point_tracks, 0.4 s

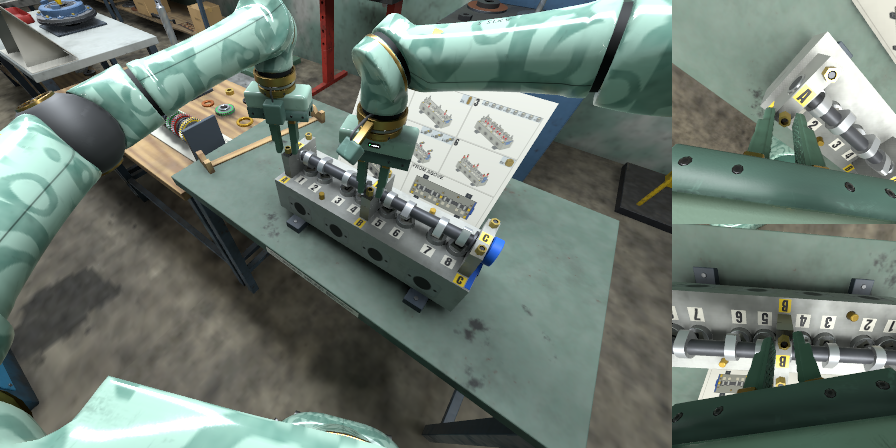R 63 -65 488, -1 61 79, -94 -28 21, 22. L -102 -162 565, 0 62 79, 99 11 -8, 22. Base. Head 12 52. Camera 532, 0 -61 -79
0: (378.7, 127.2, 0.393)
1: (381.3, 189.6, 0.483)
2: (358.7, 183.8, 0.492)
10: (276.6, 87.4, 0.470)
11: (296.1, 146.4, 0.563)
12: (276.4, 144.6, 0.567)
base: (0.000, 0.000, 0.000)
head: (0.211, 0.908)

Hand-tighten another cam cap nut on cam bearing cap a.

0: (378.4, 128.0, 0.394)
1: (374.8, 189.2, 0.485)
2: (364.8, 185.1, 0.492)
10: (276.4, 87.2, 0.471)
11: (294.3, 141.3, 0.574)
12: (277.7, 149.6, 0.557)
head: (0.208, 0.908)
